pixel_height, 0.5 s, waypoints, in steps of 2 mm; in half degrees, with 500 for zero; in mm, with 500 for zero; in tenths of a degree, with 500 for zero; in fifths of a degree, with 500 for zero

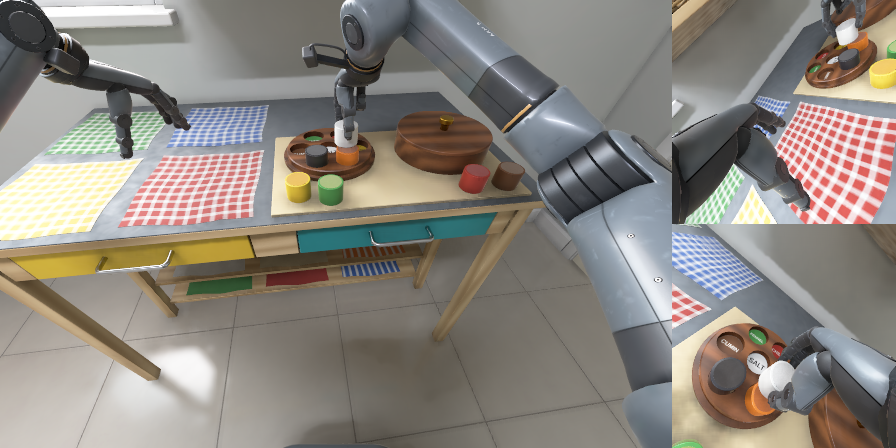R 21 263 558, 0 100 -2, -12 2 99, 43, tips 17 17 123, 26 76 125, 6 76 125, -13 42 57. L -332 240 469, 0 100 0, -42 0 -91, 96, tips 17 13 122, 29 -106 123, 6 -107 125, -18 -107 121. Base. Head 0 45. Camera 1146, 0 71 71, 100 0 0

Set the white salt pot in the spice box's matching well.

R329127431502500500485t501515497i500493499m500492498r500499500 L154135453500500500500 E500500
